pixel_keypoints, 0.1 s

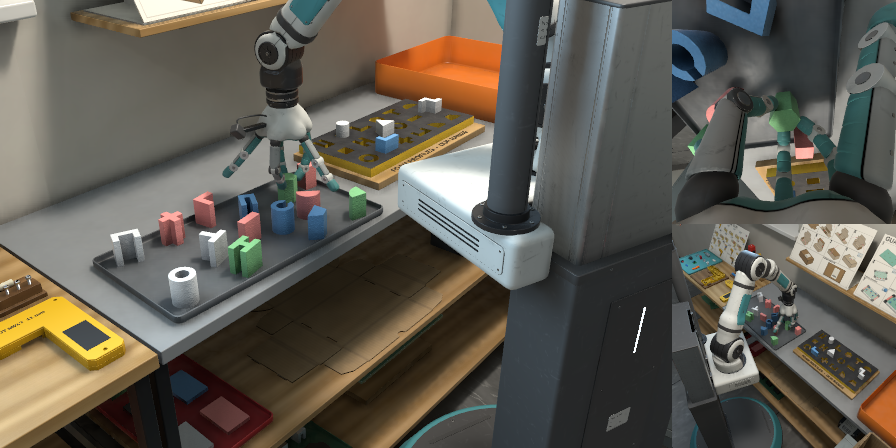R -95 -92 1359, 2 88 48, 30 -46 83, 33, tips 0 -25 146, 109 -35 132, 15 20 147, -14 19 147, -107 -35 134. Base. Camera 1410, -2 -88 -48

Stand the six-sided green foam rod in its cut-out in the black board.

R447326493446421497453408489t500503499i500500499m499499499r502498499l498499498 B500500500
